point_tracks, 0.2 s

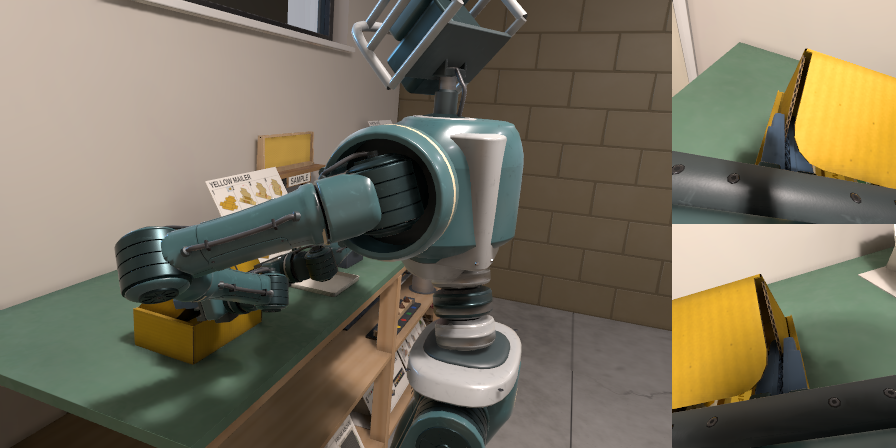R -212 113 1209, -87 14 48, 45 -16 88, 2. L -303 154 1027, -89 15 42, 38 -24 89, 2. Base. Camera 526, 5 -97 -24
0: (286.1, 266.8, 1.152)
1: (240.6, 273.0, 1.199)
2: (246.4, 270.6, 1.219)
10: (230.7, 295.5, 0.976)
11: (184.9, 298.9, 1.037)
12: (177.7, 303.1, 1.017)
base: (0.000, 0.000, 0.000)

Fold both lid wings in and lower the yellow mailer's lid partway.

0: (289.8, 275.8, 1.159)
1: (242.8, 277.5, 1.202)
2: (247.8, 274.9, 1.220)
10: (231.4, 308.3, 0.975)
11: (184.7, 305.7, 1.035)
12: (177.8, 309.3, 1.016)
